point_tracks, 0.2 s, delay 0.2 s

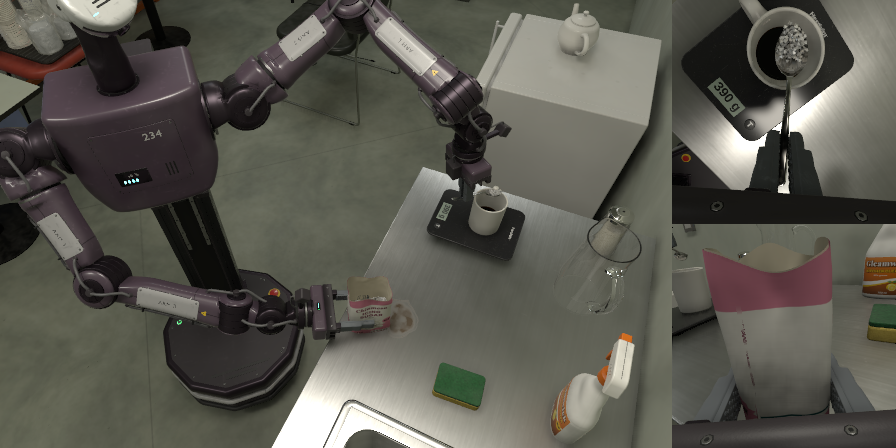R 66 187 1064, 99 -3 14, 11 78 -62, 61. L 298 -70 1109, 16 64 75, 36 67 -65, 7. Camera 1009, -4 -62 -78
0: (310.7, 311.3, 1.048)
1: (362.5, 292.4, 1.089)
2: (367.9, 324.9, 1.039)
10: (467.3, 153.6, 1.019)
11: (468.2, 196.4, 1.101)
12: (461.9, 188.9, 1.118)

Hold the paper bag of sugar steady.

0: (310.7, 311.4, 1.048)
1: (362.7, 293.6, 1.087)
2: (367.6, 323.8, 1.041)
10: (474.3, 147.6, 1.027)
11: (473.5, 195.7, 1.094)
12: (467.1, 191.8, 1.108)
